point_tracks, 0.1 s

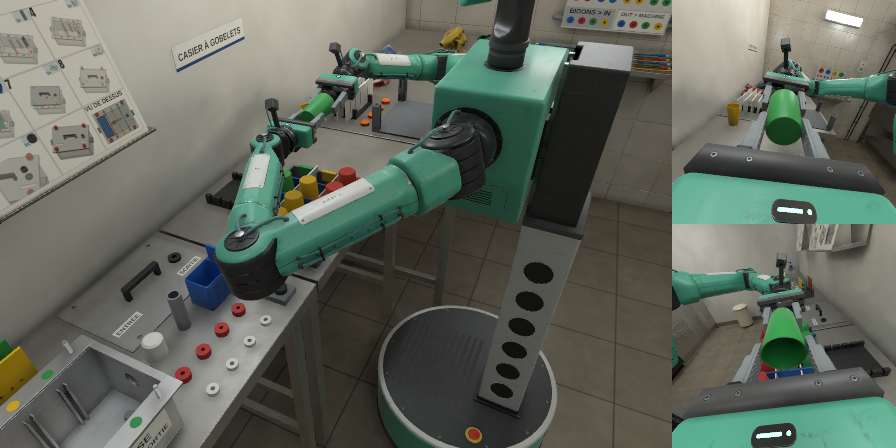R -35 -316 1248, -41 72 -56, -90 -23 36, 61. L -66 -277 1197, 43 -57 70, 90 23 -37, 48. Base. Camera 1618, -4 -79 -61
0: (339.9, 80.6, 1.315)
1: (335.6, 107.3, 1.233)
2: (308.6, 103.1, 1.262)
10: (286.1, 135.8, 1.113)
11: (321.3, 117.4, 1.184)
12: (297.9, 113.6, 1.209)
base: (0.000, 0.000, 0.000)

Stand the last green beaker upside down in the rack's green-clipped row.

0: (339.9, 80.6, 1.315)
1: (337.9, 107.7, 1.231)
2: (306.6, 102.8, 1.265)
10: (286.2, 135.9, 1.113)
11: (319.9, 117.2, 1.186)
12: (299.4, 113.8, 1.208)
